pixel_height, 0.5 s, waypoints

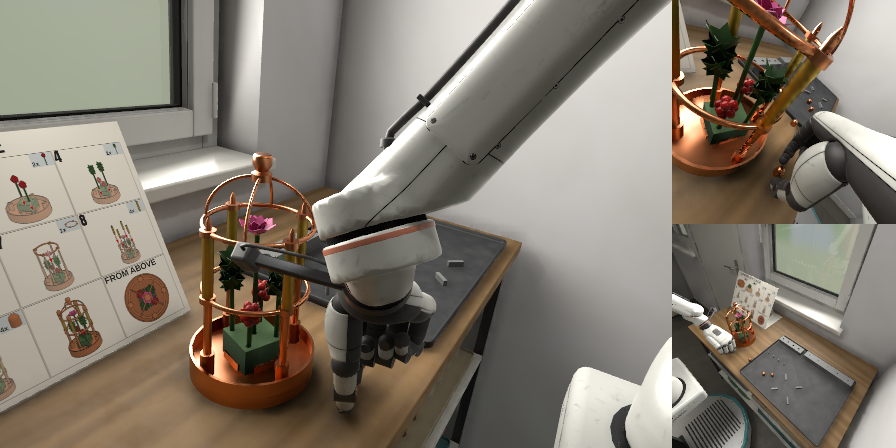R 60 390 471, 0 100 0, 26 0 97, 13, tips 21 41 176, 22 90 178, 9 62 103, -14 57 92, -31 56 83. Base. Camera 412, 4 36 93, 99 -11 0

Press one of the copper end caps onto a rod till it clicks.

R351383022501501501493t500505501i501494501m500500502r500499502l500499501 B500500500
